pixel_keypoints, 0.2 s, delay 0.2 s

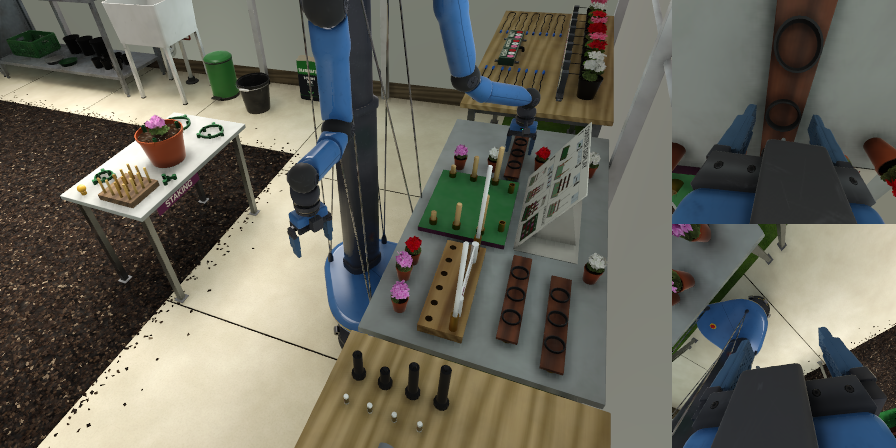R -64 53 1274, 8 75 66, -80 44 -40, 94. L 739 -301 1850, 8 75 66, 91 22 -36, 76. Base. Camera 1097, -8 -75 -66

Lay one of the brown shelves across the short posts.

R471478500 L685356509684395515675394503 B500500500
